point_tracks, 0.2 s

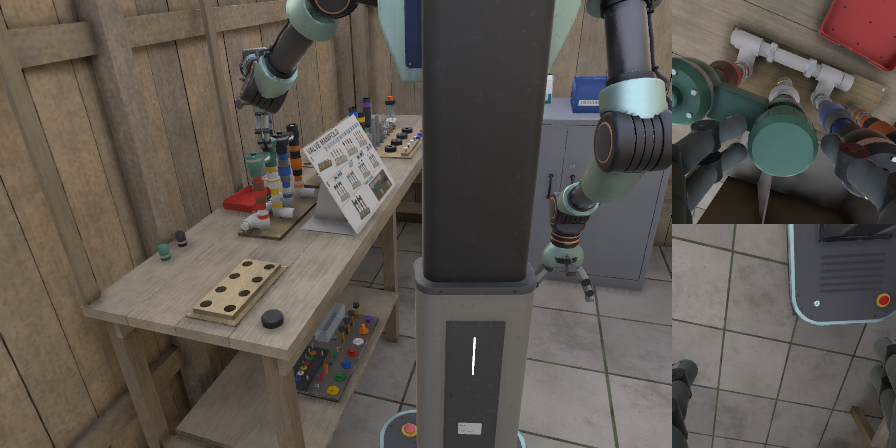R 529 174 1158, 8 90 43, -99 2 13, 126, tips 0 -75 146, 12 74 147, -12 74 147. L -210 -258 1487, 8 90 43, 6 -43 90, 55, tips 0 37 146, 12 -36 147, -12 -36 147. Base. Camera 1451, -8 -90 -43
0: (561.7, 251.9, 1.105)
1: (587.8, 295.4, 1.148)
2: (523.7, 295.6, 1.167)
3: (0.000, -0.075, 0.146)
4: (0.012, 0.074, 0.147)
5: (-0.012, 0.074, 0.147)
10: (260.9, 100.0, 1.435)
11: (269.0, 136.0, 1.521)
12: (264.4, 142.7, 1.453)
13: (0.000, 0.037, 0.146)
14: (0.012, -0.036, 0.147)
15: (-0.012, -0.036, 0.147)
base: (0.000, 0.000, 0.000)

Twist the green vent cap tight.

0: (561.8, 251.9, 1.105)
1: (587.7, 295.4, 1.148)
2: (523.7, 295.5, 1.167)
10: (261.1, 99.9, 1.435)
11: (269.1, 135.9, 1.520)
12: (264.4, 142.6, 1.454)
13: (0.000, 0.034, 0.146)
14: (0.012, -0.033, 0.147)
15: (-0.012, -0.033, 0.147)
